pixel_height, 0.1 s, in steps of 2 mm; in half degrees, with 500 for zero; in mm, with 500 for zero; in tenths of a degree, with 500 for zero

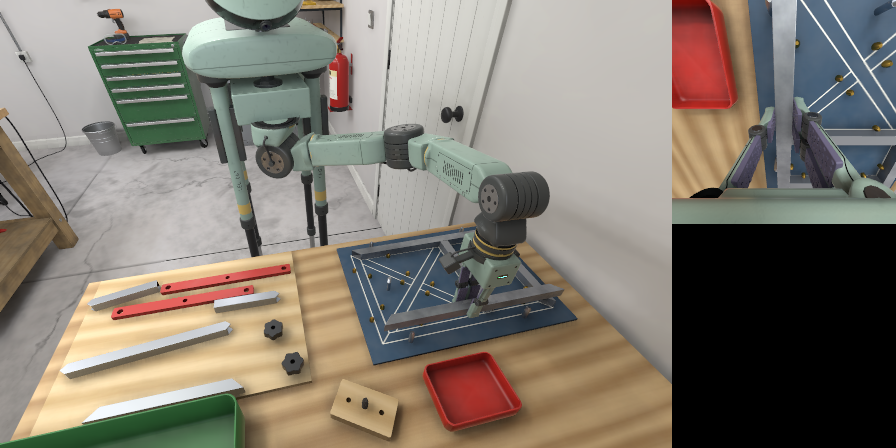R 249 507 383, 0 100 0, -21 0 98, 19. Base. Camera 1428, -1 63 78, 100 2 0

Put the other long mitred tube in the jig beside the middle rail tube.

R468305455500500500481 B500500500
